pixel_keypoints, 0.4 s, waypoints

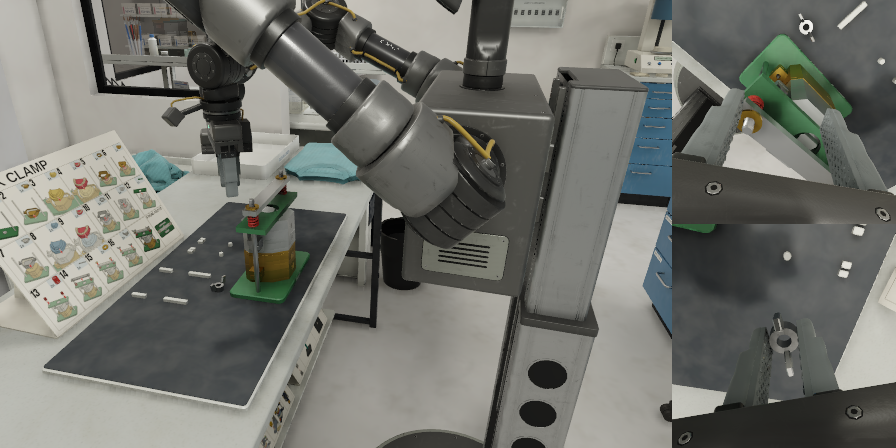R -247 -101 1143, -1 90 43, -98 8 -19, 21. L -195 -74 893, 0 90 43, -33 -40 85, 60. Base. Camera 1386, 0 -90 -43

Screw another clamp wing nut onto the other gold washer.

R420322426427403431419406426 L374411554390488550371514552 B500500500
